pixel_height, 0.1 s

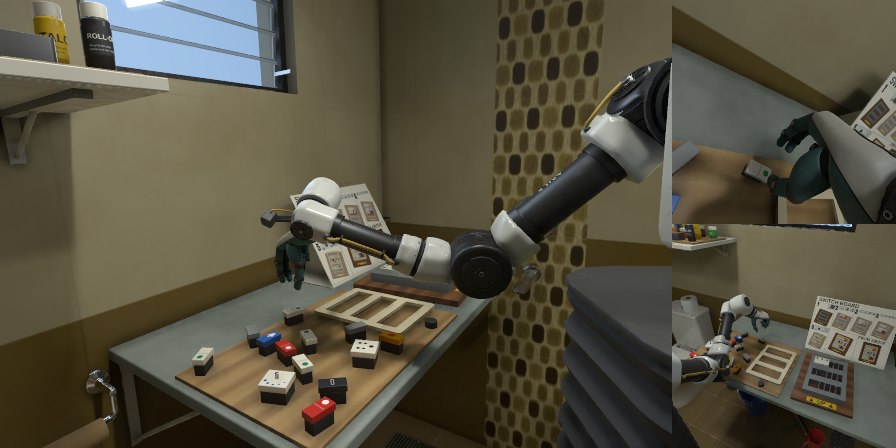R -111 281 851, -3 100 5, -55 -6 83, 39, tips 15 20 124, 24 74 125, 6 74 125, -10 41 66, -21 39 60. Base. Camera 393, -1 18 98, 100 4 0

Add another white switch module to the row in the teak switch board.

R292294077500496500503t500498500i500502500m500502500r500500500l500500500 B500500500
